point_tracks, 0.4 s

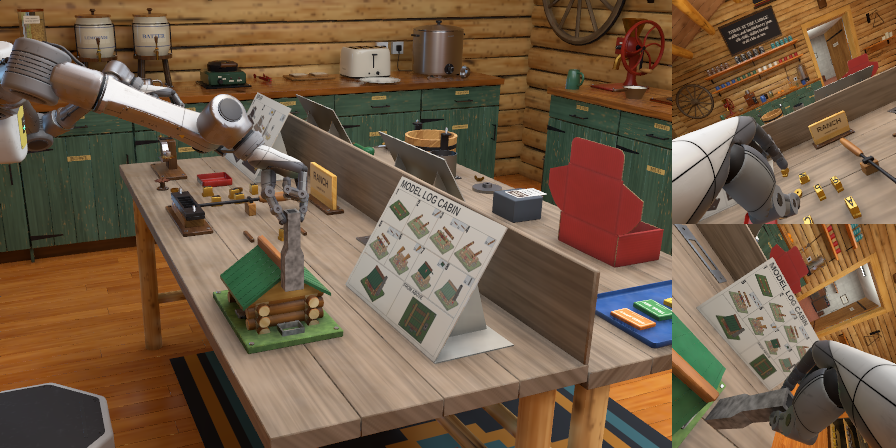R -88 -16 1467, 18 98 -5, 93 -15 34, 11, tips 15 31 134, 17 68 135, 7 49 67, -11 46 60. L -527 -338 2422, 39 90 20, -86 44 -27, 20, tips 14 -25 134, 17 -76 135, 7 -47 80, -11 -44 71. Base. Camera 729, 0 -95 -32
0: (280.3, 155.7, 1.472)
1: (283.4, 216.2, 1.462)
2: (298.0, 213.9, 1.472)
3: (0.015, 0.031, 0.134)
4: (0.017, 0.068, 0.135)
5: (0.007, 0.049, 0.067)
6: (-0.011, 0.046, 0.060)
10: (157.5, 85.2, 2.398)
11: (168.1, 122.0, 2.417)
12: (179.4, 117.0, 2.427)
13: (0.014, -0.025, 0.134)
14: (0.017, -0.076, 0.135)
15: (0.007, -0.047, 0.080)
16: (-0.011, -0.044, 0.071)
base: (0.000, 0.000, 0.000)

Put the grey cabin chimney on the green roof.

0: (280.1, 193.3, 1.502)
1: (286.3, 252.3, 1.493)
2: (295.6, 250.6, 1.500)
3: (0.017, 0.054, 0.126)
4: (0.020, 0.046, 0.127)
6: (-0.011, 0.045, 0.061)
10: (157.5, 85.2, 2.398)
11: (168.1, 121.9, 2.416)
12: (179.3, 117.0, 2.427)
14: (0.017, -0.075, 0.135)
15: (0.007, -0.047, 0.079)
16: (-0.011, -0.044, 0.072)
